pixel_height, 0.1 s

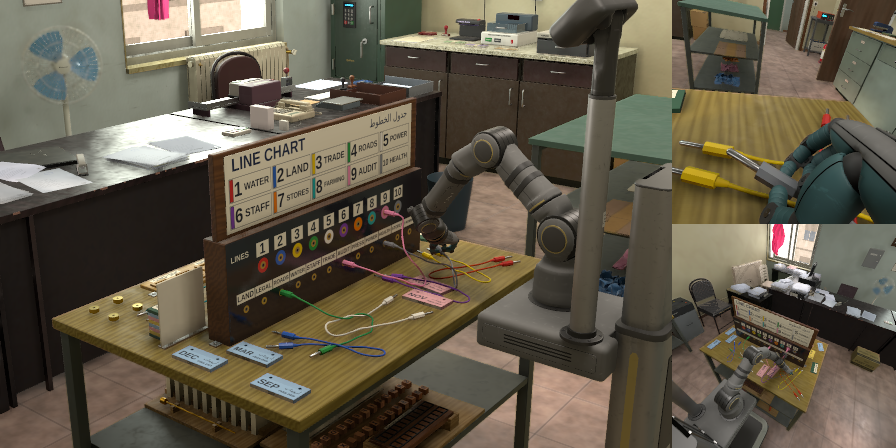R 286 902 2389, -19 84 51, 94 0 35, 2, tips 14 28 89, 15 49 92, 6 37 56. Base. Camera 942, 0 32 95, 100 1 0

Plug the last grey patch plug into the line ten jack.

R448244072499491499498t504524484i506476480m500500499 B500500500
